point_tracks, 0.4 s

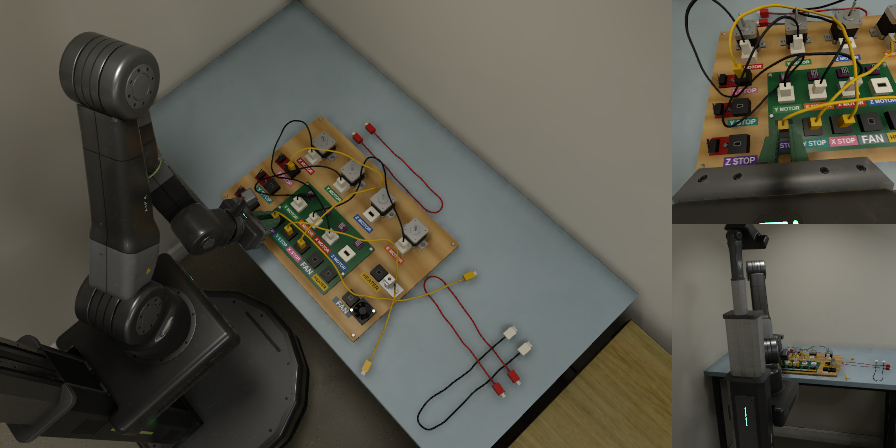R -145 -11 1300, 52 -11 85, 66 68 -32, 13. Base. Camera 1237, -7 -37 -93
0: (233.6, 224.0, 1.198)
1: (264.9, 213.2, 1.305)
2: (274.2, 223.2, 1.294)
base: (0.000, 0.000, 0.000)

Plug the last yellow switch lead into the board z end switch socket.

0: (233.2, 223.9, 1.197)
1: (262.6, 211.0, 1.307)
2: (275.9, 225.2, 1.292)
